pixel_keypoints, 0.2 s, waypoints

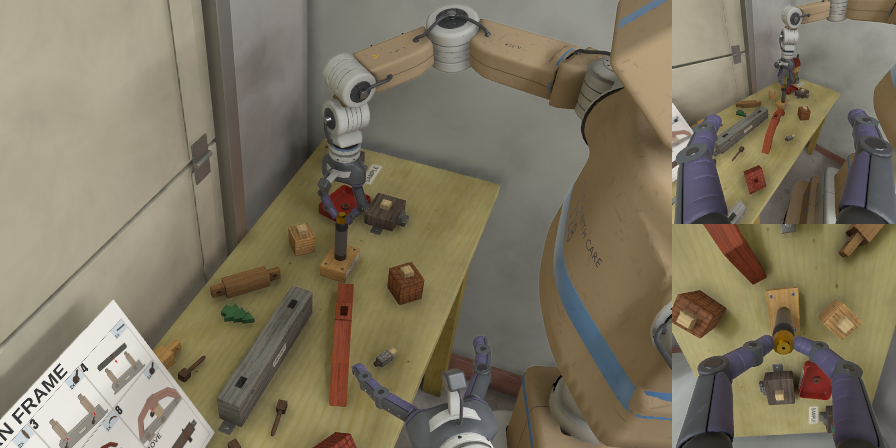R 12 -18 1393, -3 76 64, -85 -35 38, 17, tips 0 -17 145, 0 16 146. L 101 160 814, -17 -46 87, 98 -20 9, 126, tips 0 75 146, 0 -74 147. Base. Camera 1035, 3 -76 -65

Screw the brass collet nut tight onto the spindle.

R507413500509489501500481499t500502500i500498499 L616810500642681500524721500
